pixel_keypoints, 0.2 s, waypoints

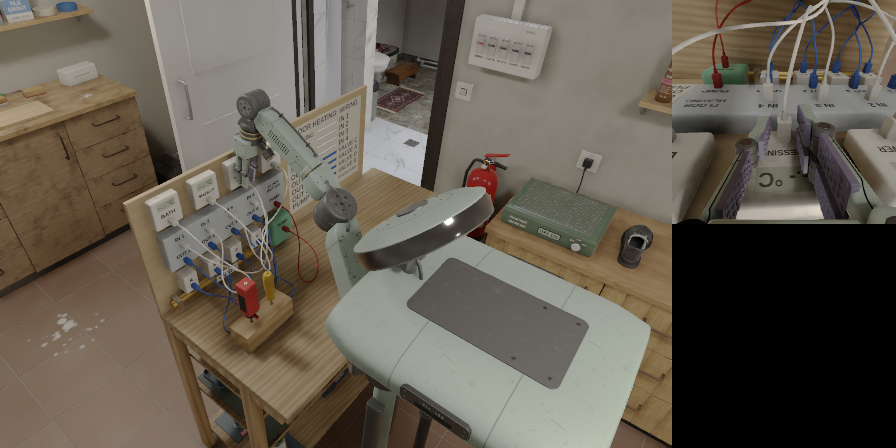R -269 -140 1418, -19 74 64, -61 42 -67, 27. Base. Camera 1919, 1 -79 -62

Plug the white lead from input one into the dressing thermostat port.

R416375484418423486407431486 B500500500
